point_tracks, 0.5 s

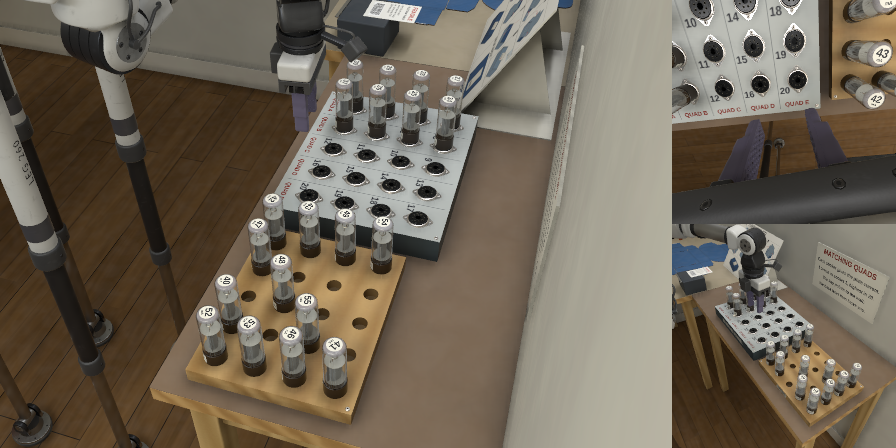R -47 -171 1147, 2 72 69, -20 68 -70, 42. Base. Camera 861, -1 -72 -69
0: (300.7, 44.0, 1.064)
1: (309.4, 101.2, 1.169)
2: (300.3, 124.5, 1.126)
base: (0.000, 0.000, 0.000)

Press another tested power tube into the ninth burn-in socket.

0: (264.0, 100.0, 0.988)
1: (275.0, 156.2, 1.093)
2: (266.9, 183.4, 1.048)
